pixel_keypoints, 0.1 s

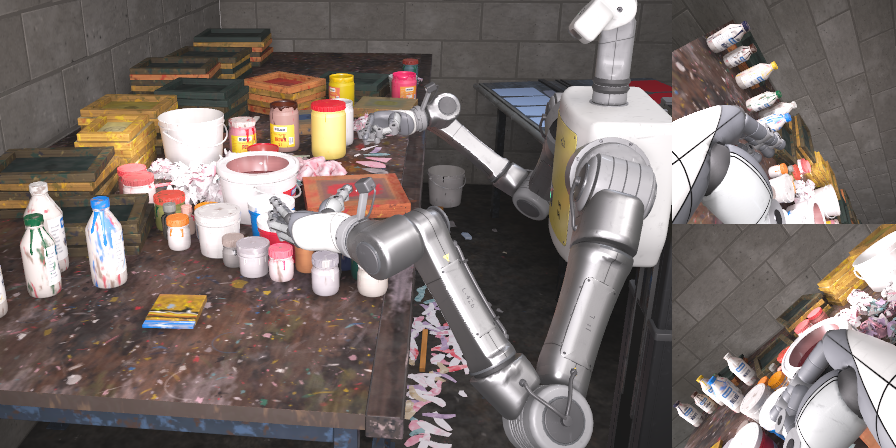R 75 -213 1942, -53 54 -65, -83 -18 52, 0, tips 23 48 87, 19 50 134, 7 47 81, -11 43 71. L -42 -45 1317, -3 -47 88, 96 -27 -11, 104, tips 9 10 133, 25 -112 135, 7 -113 135, -11 -113 131. Camera 761, -1 -93 -37

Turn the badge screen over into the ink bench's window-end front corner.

R543337511521380520515378520t501501501i500502501m500499500r500500500 L475509500509443500439473500
